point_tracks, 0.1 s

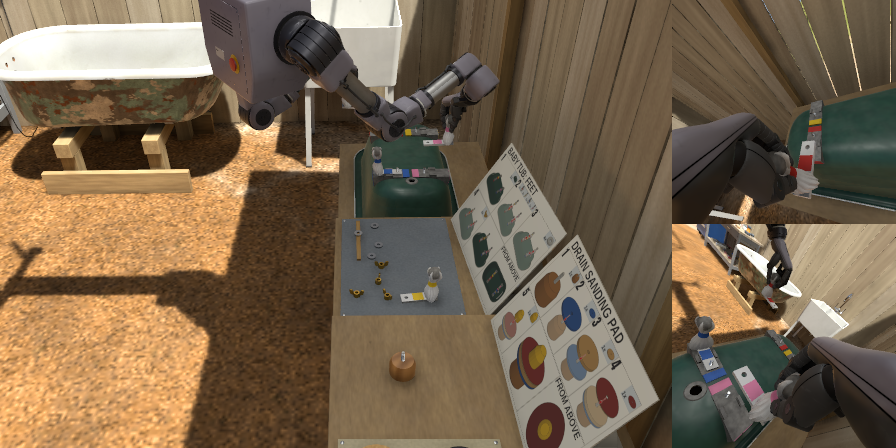R 359 -310 1906, -2 78 63, -42 -58 70, 12, tips 15 32 124, 21 58 125, 5 59 125, -12 43 55, -28 40 51. L 41 -467 2113, 4 80 60, -83 36 -43, 12, tips 15 -32 124, 21 -58 125, 5 -59 125, -12 -43 56, -28 -40 51. Base. Camera 1111, -3 -80 -60
0: (453.4, 91.0, 1.831)
1: (450.7, 127.9, 1.895)
2: (445.1, 123.2, 1.918)
3: (0.015, 0.032, 0.124)
4: (0.021, 0.058, 0.125)
5: (0.005, 0.059, 0.125)
6: (-0.012, 0.043, 0.055)
7: (-0.028, 0.040, 0.051)
10: (345.6, 57.8, 2.040)
11: (342.9, 91.8, 2.106)
12: (350.3, 89.3, 2.119)
13: (0.015, -0.032, 0.124)
14: (0.021, -0.058, 0.125)
15: (0.005, -0.059, 0.125)
16: (-0.012, -0.043, 0.056)
17: (-0.028, -0.040, 0.051)
base: (0.000, 0.000, 0.000)

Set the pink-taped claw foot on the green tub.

0: (453.9, 103.6, 1.854)
1: (448.6, 138.2, 1.925)
2: (445.1, 135.1, 1.938)
3: (0.020, 0.067, 0.108)
4: (0.019, 0.039, 0.117)
5: (0.005, 0.040, 0.115)
7: (-0.027, 0.040, 0.051)
10: (357.1, 57.1, 2.059)
11: (357.0, 90.2, 2.128)
12: (361.6, 88.4, 2.136)
13: (0.019, -0.065, 0.109)
14: (0.019, -0.040, 0.117)
15: (0.005, -0.037, 0.112)
17: (-0.027, -0.040, 0.051)
